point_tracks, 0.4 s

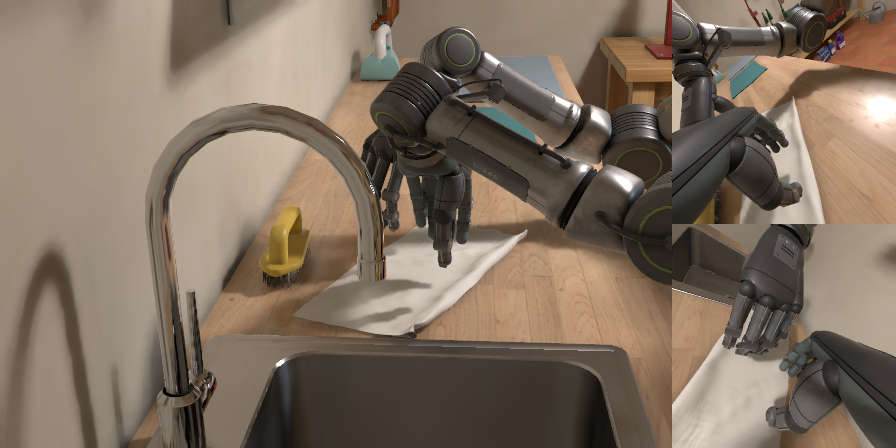R 105 -16 1327, 0 95 32, -69 23 -68, 60, tips 17 17 148, 25 95 149, 5 95 149, -15 95 145, -33 97 130. L 155 26 1210, 6 93 35, -32 35 -88, 60, tips 18 -17 148, 25 -95 149, 5 -95 149, -15 -95 145, -33 -98 130. Camera 527, -4 -94 -35
0: (408.3, 132.3, 1.289)
1: (423.2, 206.0, 1.354)
2: (388.5, 218.1, 1.299)
3: (0.017, 0.017, 0.148)
4: (0.025, 0.095, 0.149)
5: (0.005, 0.095, 0.149)
6: (-0.015, 0.095, 0.145)
7: (-0.033, 0.097, 0.130)
10: (448.1, 156.5, 1.168)
11: (443.4, 253.5, 1.175)
12: (456.1, 231.4, 1.245)
13: (0.018, -0.017, 0.148)
14: (0.025, -0.095, 0.149)
15: (0.005, -0.095, 0.149)
16: (-0.015, -0.095, 0.145)
17: (-0.033, -0.098, 0.130)

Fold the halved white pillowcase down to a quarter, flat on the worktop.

0: (382.2, 153.1, 1.275)
1: (397.7, 223.1, 1.349)
2: (370.7, 241.2, 1.286)
10: (459.4, 165.2, 1.209)
11: (447.1, 257.9, 1.219)
12: (471.3, 238.2, 1.282)
13: (0.017, -0.017, 0.148)
